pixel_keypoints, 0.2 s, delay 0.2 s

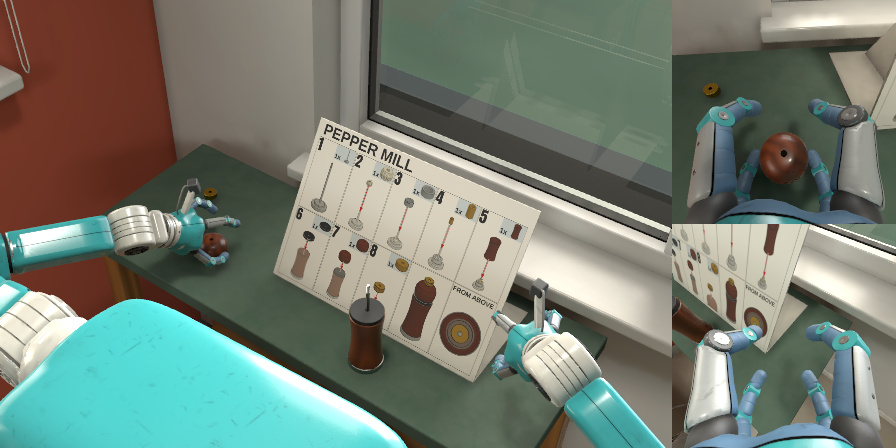R 269 170 1255, -2 -3 100, 72 69 3, 66, tips 0 -40 123, 40 0 123, 0 39 123, -39 0 123. L -220 13 1599, 54 1 84, 80 -32 -51, 77, tips 0 43 123, 40 0 123, 0 -47 123, -47 0 123. Camera 1121, 0 -75 -66

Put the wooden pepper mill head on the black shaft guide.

R704694500661640500704704500t500500500i500500500m500500500r500500500 L336508499399497500364520498t500502500i505500500m500504499r504500500
